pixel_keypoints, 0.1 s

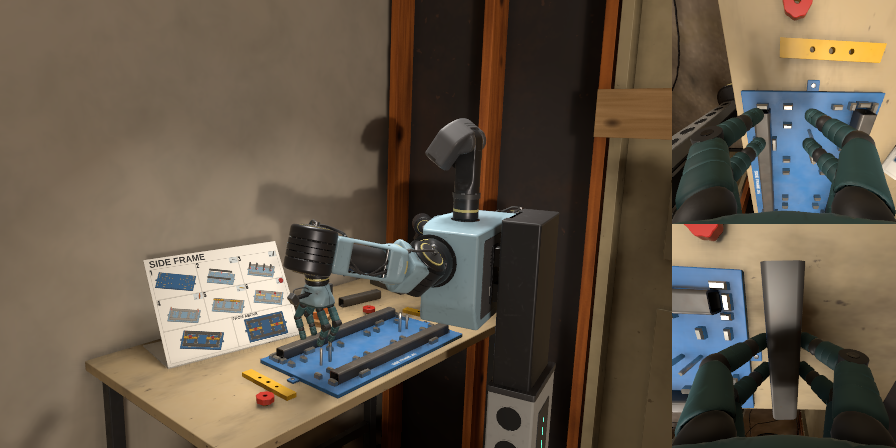R 282 218 1975, 0 98 20, 65 -15 74, 25, tips 18 -21 130, 19 21 131, -19 21 131, -19 -21 130. L -46 273 1466, 0 98 19, -73 -14 67, 42, tips 18 29 131, 19 -29 131, -19 -29 131, -19 30 131. Base. Camera 1531, 1 -98 -19

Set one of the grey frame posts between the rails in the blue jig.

R575544472571599474576597469t500523490i500464480m500463480r500535482 L480594500471658502490670498t500500500i500500500m500500500r500500500 B500500500
